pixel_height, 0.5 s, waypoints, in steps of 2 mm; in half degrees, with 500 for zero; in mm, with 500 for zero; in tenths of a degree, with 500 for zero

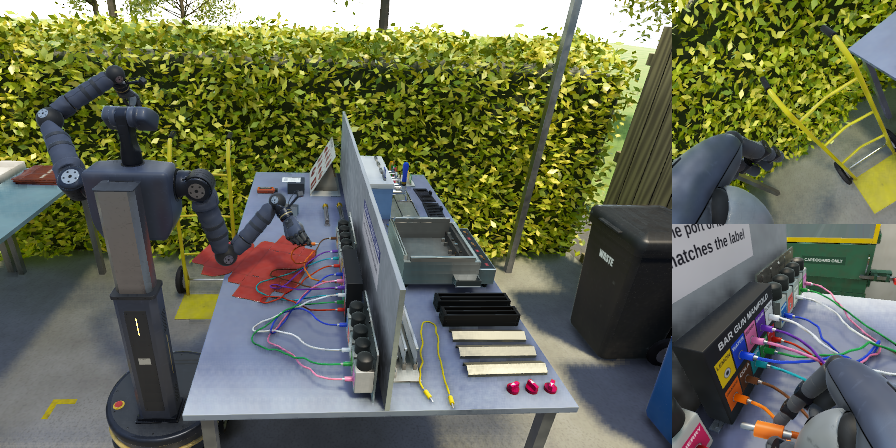R -76 897 1595, 62 78 6, 9 0 -100, 1, tips 14 35 124, 16 58 126, 7 45 62, -10 43 56, -22 42 51. L -890 493 1994, 0 100 0, 6 0 -100, 96, tips 15 12 123, 21 -106 124, 4 -106 125, -13 -107 122, -28 -104 102. Base. Camera 1081, 2 45 89, 100 -4 0

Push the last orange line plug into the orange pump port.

R309252092499511500499t502516495i503482493m500500501r500500499l501499500 L135115294 B500500500
